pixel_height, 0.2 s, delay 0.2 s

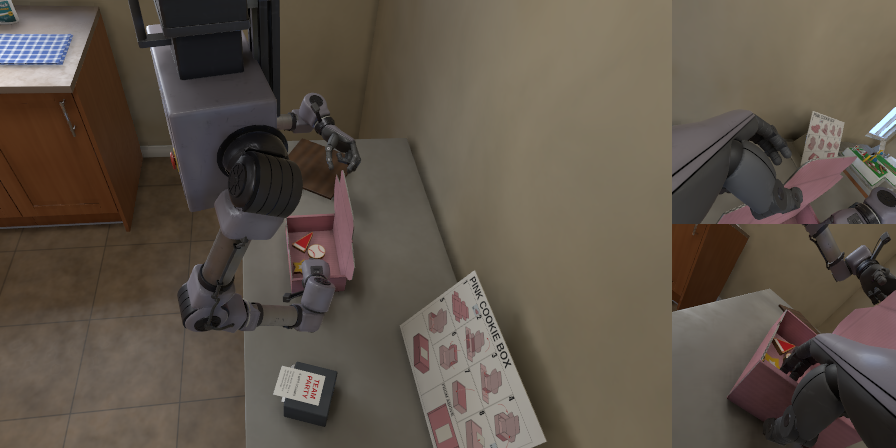R 20 1207 793, 2 98 22, -10 -22 97, 52, tips 14 13 124, 24 80 125, 5 80 125, -11 39 60, -27 38 59. L 95 974 1049, -7 37 -93, -100 -1 7, 37, tips 15 -20 124, 23 -73 125, 5 -73 125, -11 -40 66, -27 -38 60. Base. Camera 1252, 6 76 65, 100 -8 0

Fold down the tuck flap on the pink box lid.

R307283030498499505501t500500500i500499500m500499500r500504518l500500500 L340166280500500500499t500499500i500501500m500502500r500500500l500500499
